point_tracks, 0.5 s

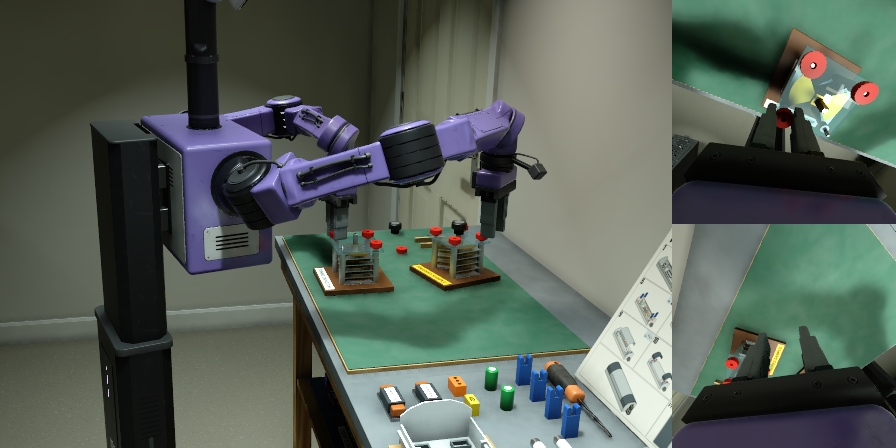R 313 8 1637, -1 95 30, -53 25 -81, 42. L 2 17 1789, -1 95 30, 45 28 -85, 23. Base. Camera 673, 2 -95 -30
0: (496.4, 168.4, 1.601)
1: (497.7, 223.2, 1.662)
2: (486.0, 231.0, 1.611)
10: (336.5, 177.6, 1.752)
11: (340.2, 233.9, 1.770)
12: (331.4, 228.2, 1.807)
base: (0.000, 0.000, 0.000)

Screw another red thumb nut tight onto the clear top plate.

0: (496.0, 168.4, 1.601)
1: (497.4, 223.2, 1.662)
2: (485.7, 231.0, 1.612)
10: (336.1, 177.7, 1.753)
11: (330.0, 232.7, 1.777)
12: (340.8, 229.5, 1.800)
